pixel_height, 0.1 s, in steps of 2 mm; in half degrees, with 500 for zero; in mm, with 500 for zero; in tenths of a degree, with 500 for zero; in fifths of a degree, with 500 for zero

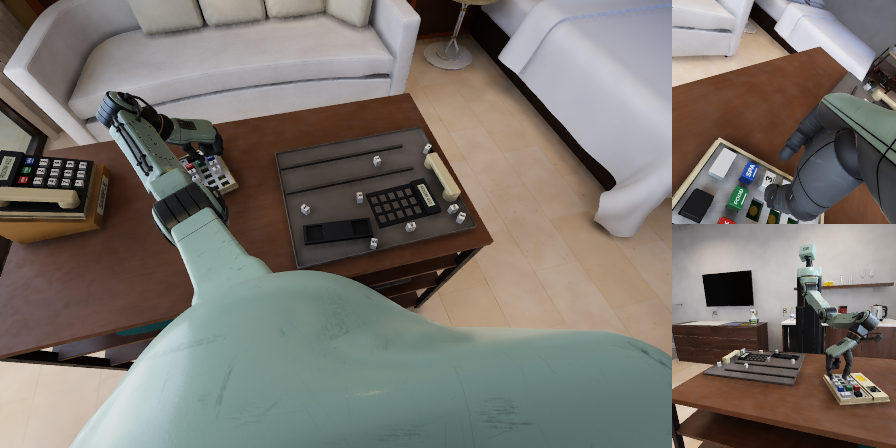R -385 654 615, -4 100 7, 86 0 50, 20, tips 19 29 148, 20 83 150, 8 52 85, -14 49 77. Base. Head -20 60. Camera 1526, 0 87 49, 100 0 0

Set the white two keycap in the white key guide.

R207151441500500500501t500499500i500500500m499500503r500500502
